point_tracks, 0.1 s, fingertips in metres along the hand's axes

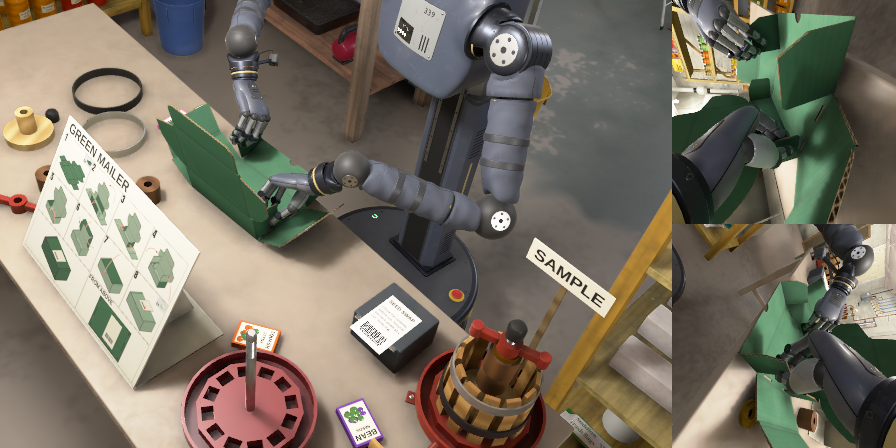R -212 -192 1641, -42 80 42, 67 59 -46, 0, tips 14 40 124, 26 50 125, 3 53 124, -13 48 121, -27 49 109. L -136 -12 1513, -55 80 25, 66 59 -47, 0, tips 16 -41 124, 22 -54 126, 4 -53 125, -12 -52 121, -27 -53 108. Base. Camera 1140, 10 -68 -73
0: (262.2, 93.5, 1.590)
1: (240.0, 137.2, 1.646)
2: (245.3, 141.8, 1.637)
3 thumb: (0.014, 0.040, 0.124)
4 index: (0.026, 0.050, 0.125)
5 middle: (0.003, 0.053, 0.124)
6 ring: (-0.013, 0.048, 0.121)
7 little: (-0.027, 0.049, 0.109)
10: (301.2, 170.8, 1.483)
11: (273.7, 220.0, 1.508)
12: (267.9, 214.4, 1.517)
13 thumb: (0.016, -0.041, 0.124)
14 index: (0.022, -0.054, 0.126)
15 middle: (0.004, -0.053, 0.125)
16 ring: (-0.012, -0.052, 0.121)
17 little: (-0.027, -0.053, 0.108)
base: (0.000, 0.000, 0.000)

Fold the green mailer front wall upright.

0: (256.7, 96.5, 1.586)
1: (238.7, 140.0, 1.651)
2: (243.9, 144.6, 1.641)
3 thumb: (0.019, 0.069, 0.110)
4 index: (0.020, 0.036, 0.118)
5 middle: (0.005, 0.044, 0.121)
10: (301.0, 171.2, 1.484)
11: (273.6, 220.2, 1.510)
12: (267.9, 214.6, 1.520)
13 thumb: (0.020, -0.069, 0.111)
14 index: (0.019, -0.033, 0.116)
15 middle: (0.005, -0.046, 0.121)
16 ring: (-0.012, -0.049, 0.119)
